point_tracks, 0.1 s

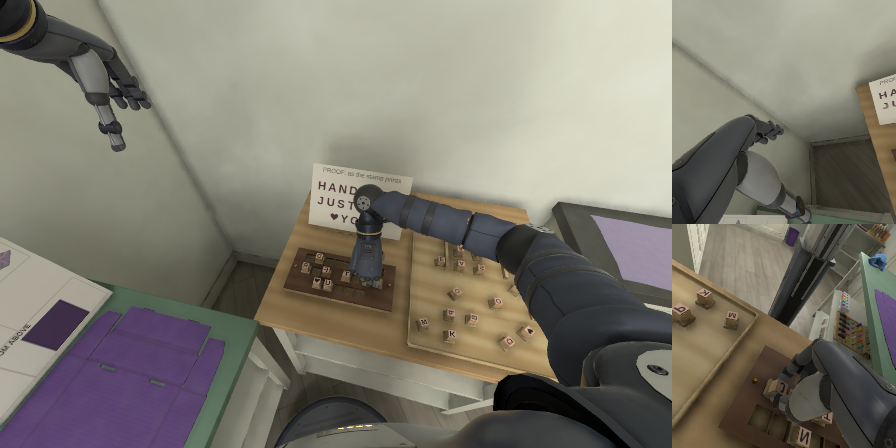R 106 146 680, 20 60 78, -22 80 -56, 4, tips 16 34 124, 16 61 125, 7 45 63, -10 42 56, -22 42 51. L -300 -151 375, 0 64 77, 21 75 -63, 96, tips 15 12 123, 21 -106 124, 4 -106 125, -13 -107 122, -28 -104 102. Base. Camera 665, 0 -64 -77
0: (371.3, 255.9, 0.586)
1: (376.0, 274.3, 0.687)
2: (374.8, 282.8, 0.673)
3: (0.016, 0.034, 0.124)
4: (0.016, 0.061, 0.125)
5: (0.007, 0.045, 0.063)
6: (-0.010, 0.042, 0.056)
7: (-0.022, 0.042, 0.051)
10: (61.0, 14.3, 0.283)
11: (115.4, 140.6, 0.339)
12: (138.9, 100.5, 0.411)
13: (0.015, 0.012, 0.123)
14: (0.021, -0.106, 0.124)
15: (0.004, -0.106, 0.125)
16: (-0.013, -0.107, 0.122)
17: (-0.028, -0.104, 0.102)
base: (0.000, 0.000, 0.000)

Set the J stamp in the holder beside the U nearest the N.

0: (380.0, 255.1, 0.591)
1: (377.5, 275.7, 0.690)
2: (376.5, 282.5, 0.678)
3: (0.018, 0.051, 0.118)
4: (0.018, 0.046, 0.120)
6: (-0.010, 0.042, 0.057)
7: (-0.022, 0.042, 0.050)
10: (61.4, 14.2, 0.283)
11: (115.7, 140.5, 0.338)
12: (139.2, 100.4, 0.411)
